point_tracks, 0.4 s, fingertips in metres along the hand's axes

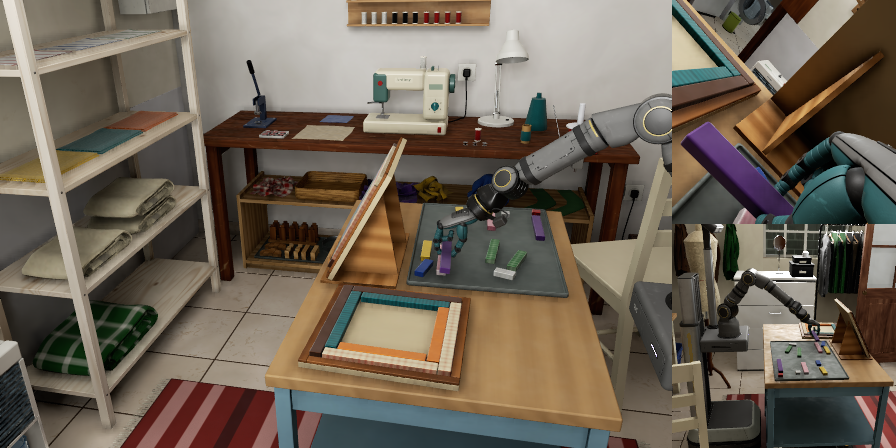R 259 64 1405, -10 90 42, -97 -18 16, 9, tips 13 24 104, 13 55 105, 5 37 53. Base. Camera 702, -3 -91 -40
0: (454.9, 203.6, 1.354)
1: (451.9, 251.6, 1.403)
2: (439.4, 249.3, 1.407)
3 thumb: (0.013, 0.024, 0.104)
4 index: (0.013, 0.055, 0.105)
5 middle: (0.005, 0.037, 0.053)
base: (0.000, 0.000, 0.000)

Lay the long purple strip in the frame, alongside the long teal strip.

0: (428.5, 220.3, 1.275)
1: (419.5, 269.5, 1.326)
2: (410.7, 267.1, 1.329)
3 thumb: (0.014, 0.036, 0.101)
4 index: (0.015, 0.043, 0.101)
5 middle: (0.005, 0.038, 0.053)
